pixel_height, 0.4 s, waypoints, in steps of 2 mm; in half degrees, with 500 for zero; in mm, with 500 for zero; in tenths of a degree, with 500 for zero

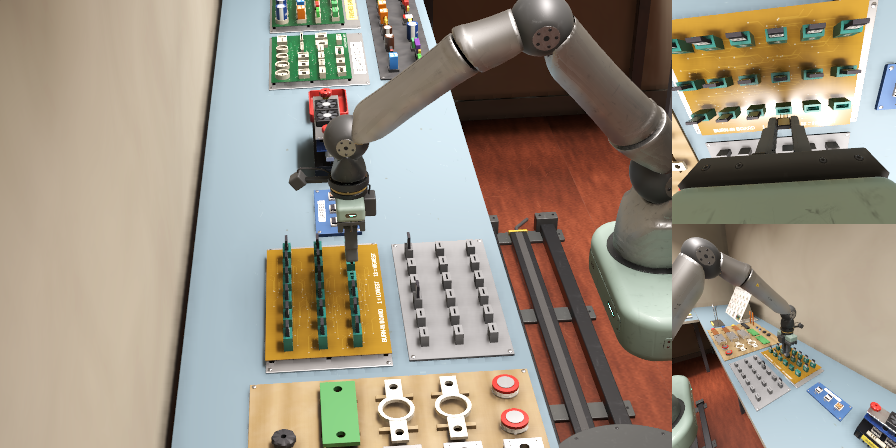R -16 1089 1642, 0 100 0, -4 0 100, 19. Base. Camera 1984, -2 53 85, 100 4 0

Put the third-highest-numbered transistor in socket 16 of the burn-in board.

R350252444500500500481 B500500500
